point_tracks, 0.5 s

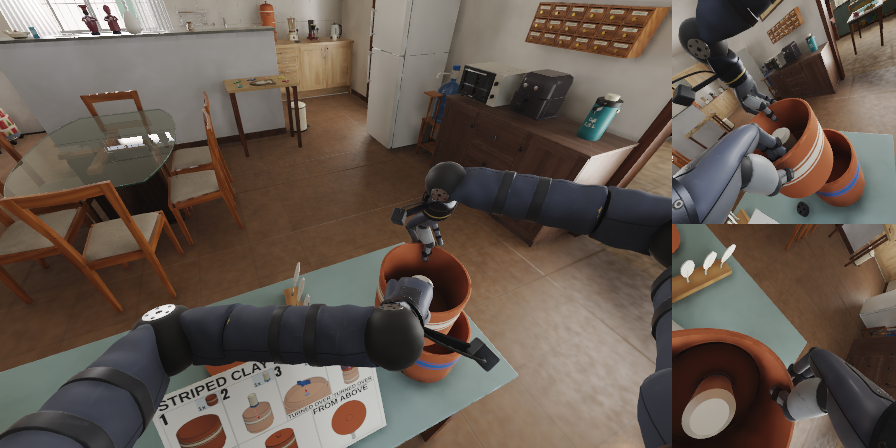R 221 74 653, 35 87 36, -33 -24 91, 0, tips 27 44 121, 20 60 128, 4 45 120, -12 46 119, -27 48 109. L 156 179 520, 19 63 75, -36 76 -54, 0, tips 15 -40 124, 23 -55 125, 6 -53 126, -10 -41 58, -22 -41 52. Base. Head -12 41. Camera 800, 0 -75 -66
0: (414.3, 209.8, 0.611)
1: (429.4, 255.2, 0.644)
2: (424.1, 252.3, 0.663)
3: (0.027, 0.044, 0.121)
4: (0.020, 0.060, 0.128)
5: (0.004, 0.045, 0.120)
6: (-0.012, 0.046, 0.119)
7: (-0.027, 0.048, 0.109)
10: (418.4, 288.0, 0.430)
11: (415.0, 321.1, 0.515)
12: (417.0, 311.2, 0.526)
13: (0.015, -0.040, 0.124)
14: (0.023, -0.055, 0.125)
15: (0.006, -0.053, 0.126)
16: (-0.010, -0.041, 0.058)
17: (-0.022, -0.041, 0.052)
base: (0.000, 0.000, 0.000)
head: (-0.214, 0.719)

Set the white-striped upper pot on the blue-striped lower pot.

0: (434.6, 209.4, 0.611)
1: (448.3, 255.9, 0.640)
2: (442.3, 253.4, 0.659)
3: (0.011, 0.067, 0.107)
4: (0.018, 0.025, 0.112)
6: (-0.012, 0.047, 0.119)
7: (-0.026, 0.048, 0.109)
10: (447.5, 286.7, 0.426)
11: (438.8, 321.5, 0.509)
12: (440.3, 311.6, 0.521)
13: (0.021, -0.079, 0.101)
14: (0.019, -0.035, 0.116)
15: (0.004, -0.032, 0.113)
16: (-0.011, -0.042, 0.057)
17: (-0.021, -0.041, 0.052)
